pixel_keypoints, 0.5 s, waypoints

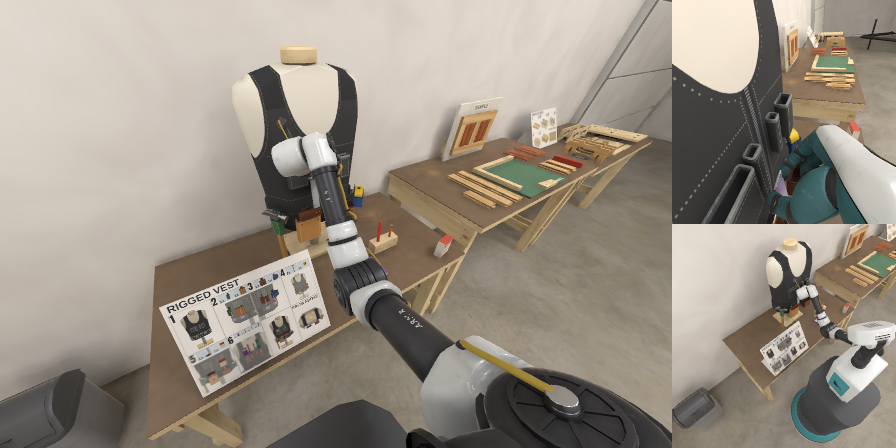R -72 -151 719, -30 22 93, 88 -32 36, 10, tips 15 29 124, 15 63 126, 7 45 63, -10 43 56, -22 42 51. Base. Head -25 39. Camera 802, 0 -77 -64

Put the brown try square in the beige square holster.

R485401511473429511479427506t501510497i501489497m500499501r500500500l500500500 B500500500 E499500
